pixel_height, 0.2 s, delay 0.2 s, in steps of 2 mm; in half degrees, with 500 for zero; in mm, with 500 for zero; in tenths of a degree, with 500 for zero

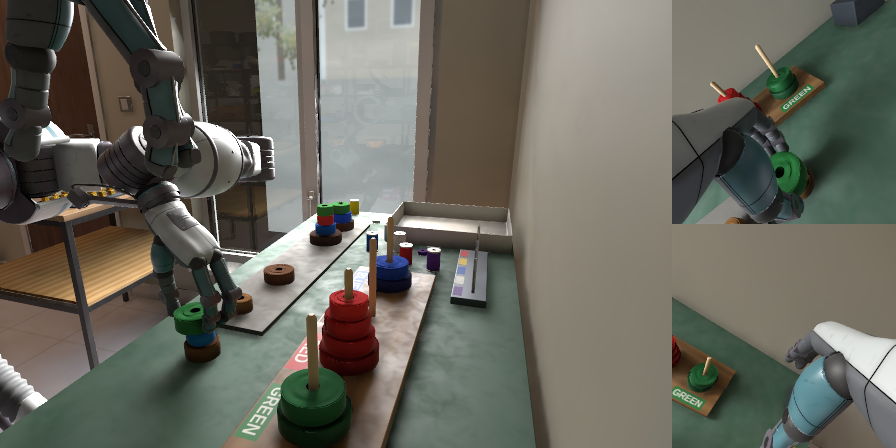R -174 32 315, 0 100 0, 94 0 -34, 119, tips 21 -14 152, 30 130 154, 6 130 155. L -223 321 601, -1 100 0, -88 -1 48, 62, tips 22 -15 153, 30 -96 155, 6 -98 155. Base. Camera 1246, 0 29 96, 100 1 0

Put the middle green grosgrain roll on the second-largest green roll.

R092140607t500500500 L203292484500500500483t501479498i500512498m500509498 B500500500
